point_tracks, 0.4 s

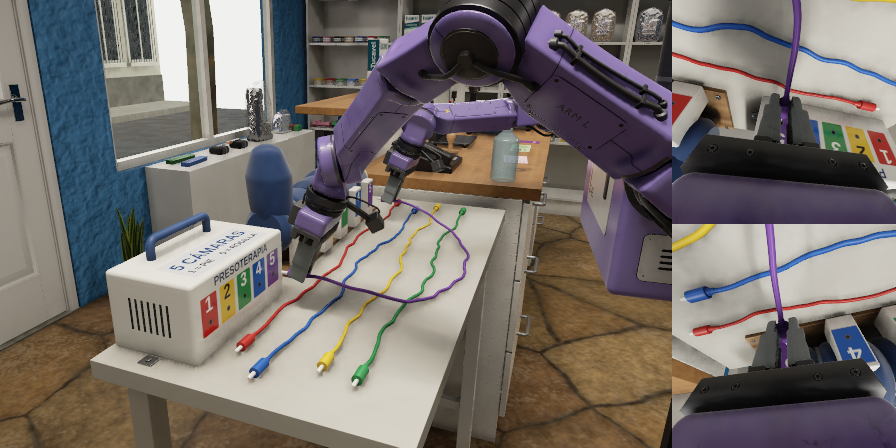R 136 -69 1348, -31 85 44, -44 28 -85, 14. L -60 79 904, -32 86 40, -33 30 -90, 14. Base. Camera 428, 0 -95 -32
0: (405.8, 153.2, 1.296)
1: (391.0, 194.3, 1.363)
2: (386.2, 197.5, 1.334)
10: (321.7, 208.2, 0.855)
11: (296.0, 273.2, 0.889)
12: (303.8, 265.7, 0.919)
base: (0.000, 0.000, 0.000)

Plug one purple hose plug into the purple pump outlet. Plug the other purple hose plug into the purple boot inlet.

0: (404.8, 154.4, 1.300)
1: (388.7, 196.2, 1.359)
2: (386.4, 198.2, 1.342)
10: (319.9, 211.3, 0.856)
11: (295.8, 273.8, 0.898)
12: (301.0, 269.5, 0.915)
